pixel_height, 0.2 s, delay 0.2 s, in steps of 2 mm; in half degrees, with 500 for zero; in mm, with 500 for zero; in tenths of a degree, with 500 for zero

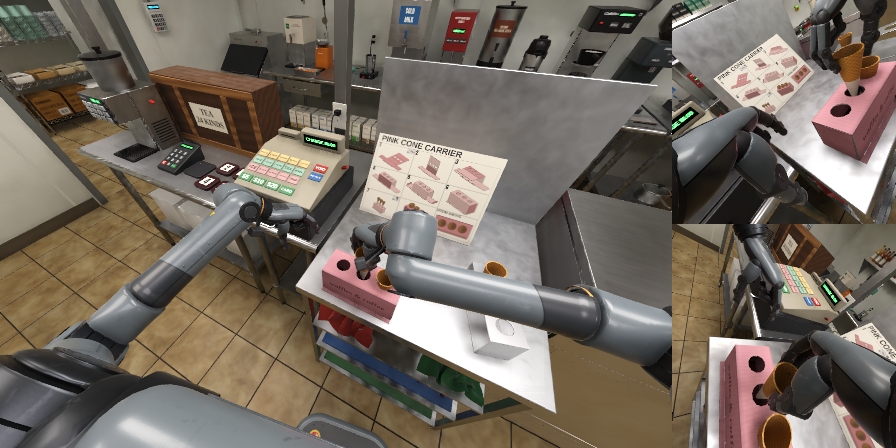R 71 477 349, 1 100 2, -37 -1 93, 38, tips 18 20 123, 26 74 125, 6 75 125, -14 42 57. L -103 517 452, 19 98 -2, -81 14 -57, 56, tips 17 3 123, 28 -95 125, 6 -44 75, -13 -41 66. Base. Camera 1530, 0 72 70, 100 0 0

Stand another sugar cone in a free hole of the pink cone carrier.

R362268501500500500485t501510498i500496500m500494499r500499500 L300236506500500500499t500500500i500501500m500500499r500500499 B500500500
